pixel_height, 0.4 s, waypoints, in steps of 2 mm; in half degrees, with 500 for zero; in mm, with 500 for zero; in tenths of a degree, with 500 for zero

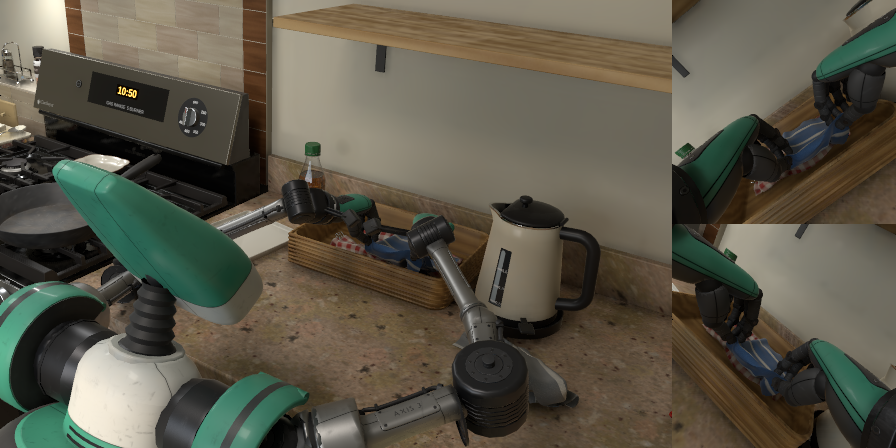R 189 633 1246, 2 89 45, 20 -45 87, 0, tips 22 43 123, 25 58 126, 5 56 124, -12 51 121, -27 54 109. L 94 627 1299, 35 89 29, -58 45 -68, 0, tips 15 -43 123, 21 -56 125, 4 -55 125, -13 -51 121, -27 -52 109. Base. Camera 1638, 2 42 91, 100 -4 0

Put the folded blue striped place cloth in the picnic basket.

R416256500497500501500t497525487i495482492m500494497r500500500 L367238505498500500500t501493498i500505498m500502499r500500500l500500500 B500500500
